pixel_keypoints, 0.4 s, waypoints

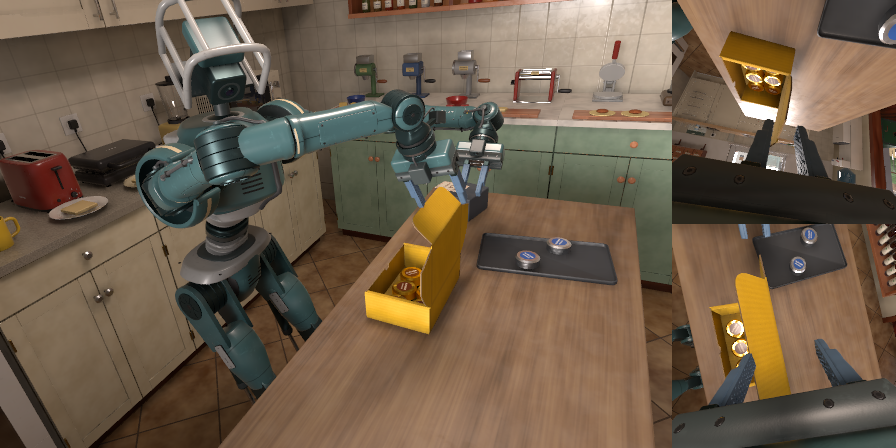R 207 -51 868, 45 68 57, 82 -7 -57, 76. L 323 -83 1058, -32 90 -30, 87 15 -47, 28. Base. Camera 1512, -10 -89 -45

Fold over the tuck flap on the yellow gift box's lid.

R576423533573491531620486531 L643384499643449500623445499 B500500500
